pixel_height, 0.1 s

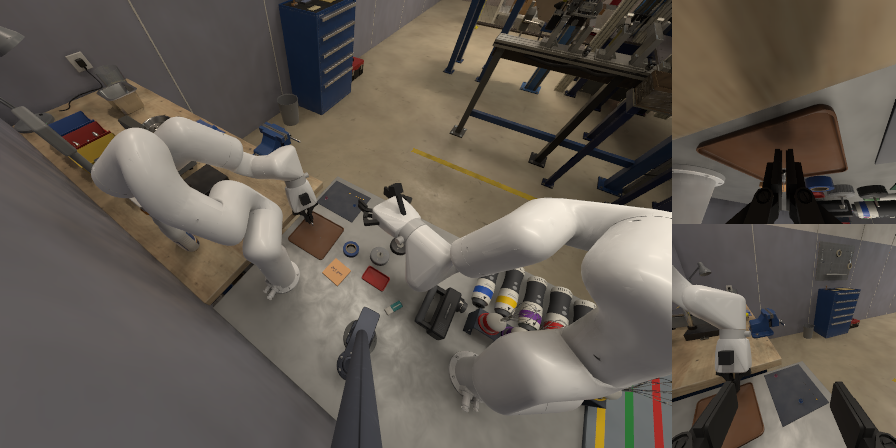R 118 536 434, -51 17 84, 85 0 52, 89. L -110 746 506, 23 89 -39, 86 0 52, 3. Camera 794, 0 84 54, 100 0 0

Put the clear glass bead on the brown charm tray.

L308218036513500508497
